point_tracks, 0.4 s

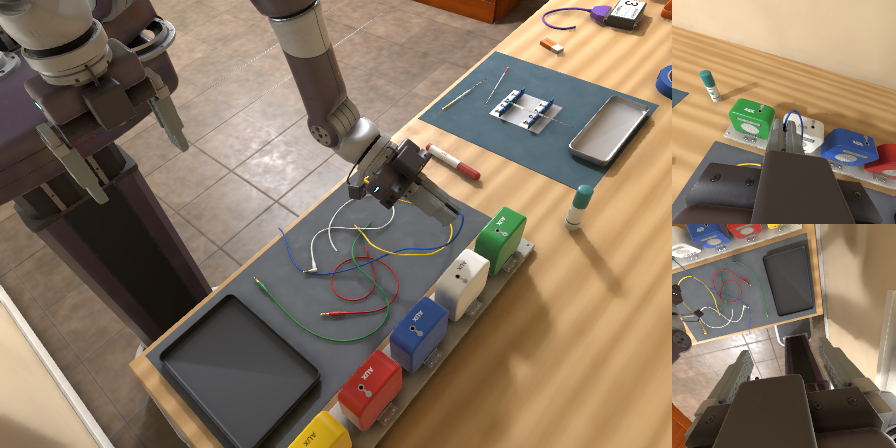R -222 -68 532, 12 63 77, -72 59 -37, 94. L 170 -16 723, 78 63 -2, -56 68 -47, 5. Camera 720, -12 -63 -77
0: (79.2, 67.2, 0.439)
1: (179.1, 135.1, 0.553)
2: (89.8, 190.6, 0.510)
10: (385.7, 162.9, 0.725)
11: (443.6, 218.0, 0.717)
12: (451.1, 206.9, 0.729)

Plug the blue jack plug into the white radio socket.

0: (80.6, 67.2, 0.439)
1: (180.2, 135.0, 0.553)
2: (91.0, 190.5, 0.511)
10: (401.7, 168.7, 0.759)
11: (441.7, 227.5, 0.702)
12: (452.9, 221.4, 0.707)
